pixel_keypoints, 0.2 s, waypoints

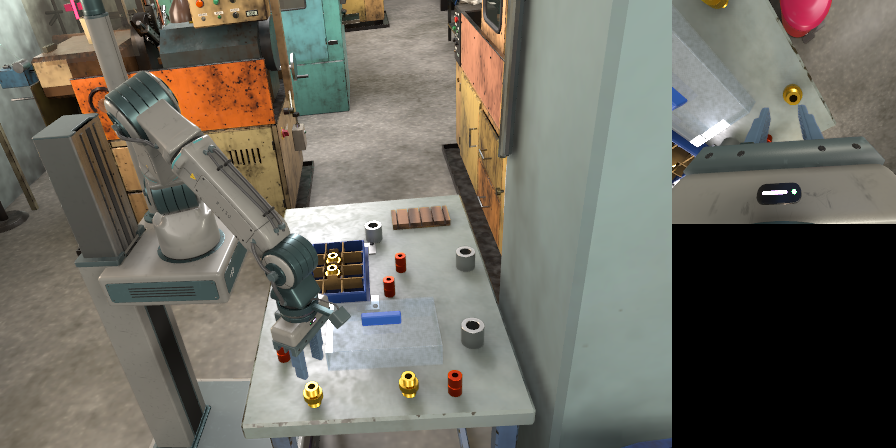R -47 247 976, 11 84 52, -51 50 -70, 40. Base. Camera 796, -11 -85 -52

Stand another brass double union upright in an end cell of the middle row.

R463643492482703491463737491 B500500500
